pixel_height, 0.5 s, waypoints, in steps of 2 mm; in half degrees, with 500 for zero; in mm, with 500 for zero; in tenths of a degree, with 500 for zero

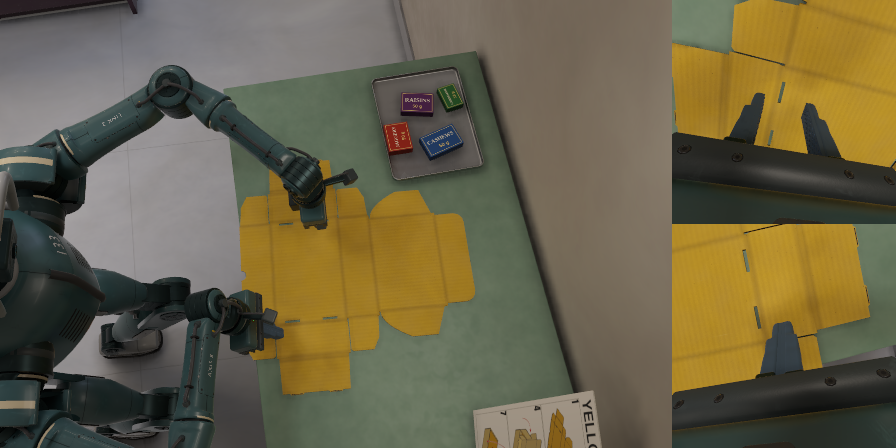R -144 1368 308, 51 86 -3, 9 -9 -99, 0. L -59 1356 562, 12 99 6, 10 5 -99, 43. Base. Camera 2215, -2 93 37, 100 2 0

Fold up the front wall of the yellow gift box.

R229317423509492502501 L308239434493501514547 B500500500
